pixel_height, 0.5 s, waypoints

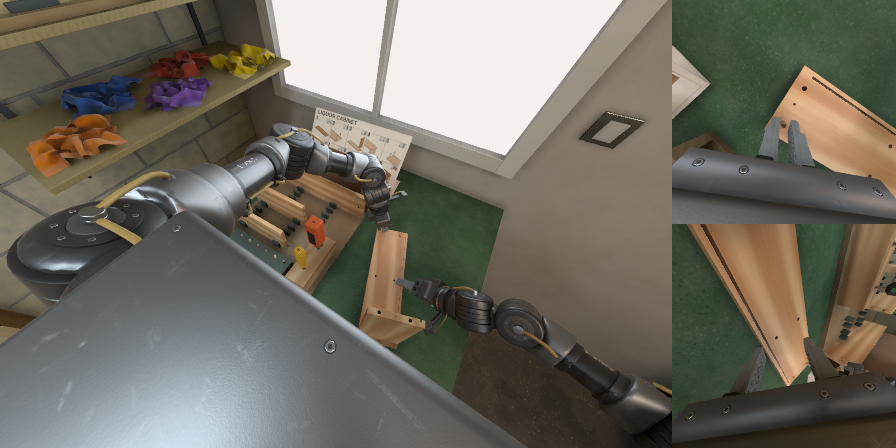R 219 680 234, -45 73 52, -75 -62 22, 54. L 184 706 475, 31 95 3, 9 0 -100, 13. Base. Head 34 55. Camera 761, 0 82 57, 100 0 0

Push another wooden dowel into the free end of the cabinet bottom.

R406286081 L383226053500500500487 B500500500
